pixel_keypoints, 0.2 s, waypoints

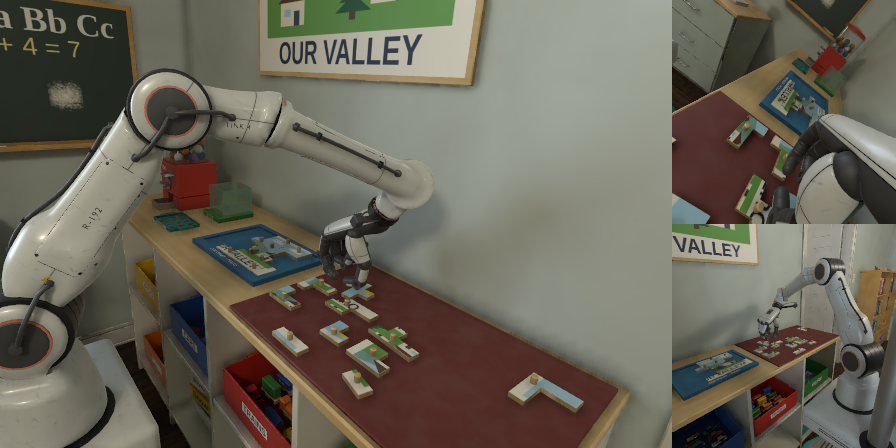R 13 131 905, -5 94 35, -67 -29 68, 8, tips 25 46 154, 25 88 157, 9 62 105, -14 57 94, -30 56 85. Base. Camera 479, 5 -94 -33

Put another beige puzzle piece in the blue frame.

R513526480515607476505597482t500500500i500500500m500500500l500500500 B500500500
